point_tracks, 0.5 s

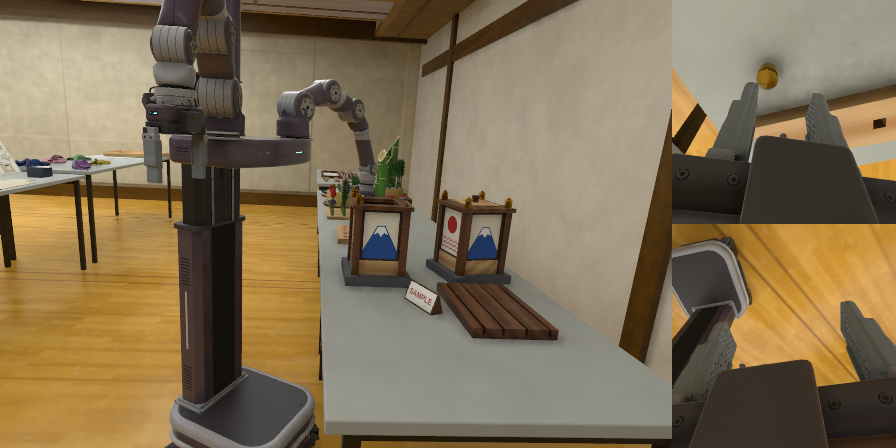R -296 -94 772, -5 97 22, -45 17 -88, 94. L 129 -26 1842, -5 98 21, -44 17 -88, 44. Base. Camera 443, 5 -97 -22
0: (175.0, 106.6, 0.746)
1: (199.5, 171.1, 0.822)
2: (151.5, 175.2, 0.722)
10: (365.7, 190.5, 1.817)
11: (361.1, 218.3, 1.814)
12: (366.5, 216.1, 1.871)
base: (0.000, 0.000, 0.000)

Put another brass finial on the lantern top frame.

0: (174.9, 106.7, 0.745)
1: (199.4, 171.2, 0.822)
2: (151.3, 175.3, 0.722)
10: (365.8, 192.3, 1.840)
11: (361.4, 219.8, 1.839)
12: (366.7, 217.4, 1.895)
